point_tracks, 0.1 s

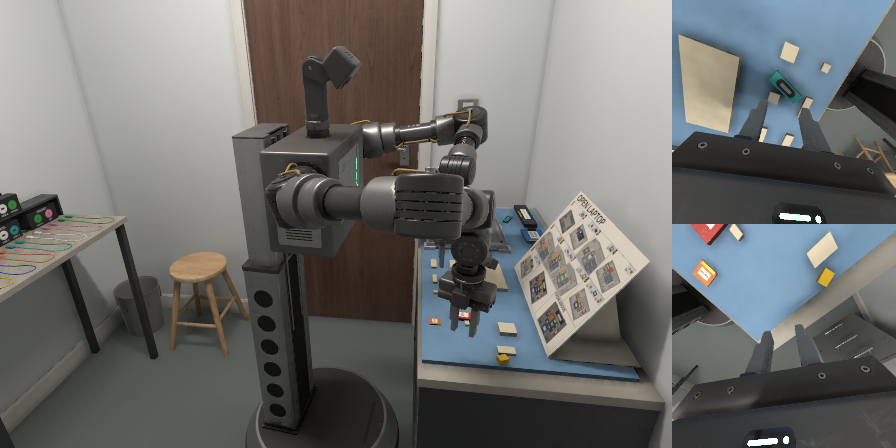R 285 231 950, 5 91 40, 80 21 -57, 31. L 342 116 1266, 4 91 40, -100 2 7, 45. Base. Camera 1509, -4 -91 -40
0: (466.8, 280.2, 0.902)
1: (451.6, 322.5, 0.965)
2: (473.7, 330.5, 0.935)
10: (452.9, 225.2, 1.218)
11: (439.0, 262.1, 1.268)
12: (461.1, 261.9, 1.264)
base: (0.000, 0.000, 0.000)

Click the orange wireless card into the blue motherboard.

0: (466.7, 280.2, 0.902)
1: (451.6, 322.5, 0.965)
2: (473.7, 330.5, 0.936)
10: (452.9, 225.2, 1.218)
11: (439.1, 262.1, 1.268)
12: (461.1, 261.8, 1.264)
base: (0.000, 0.000, -0.005)
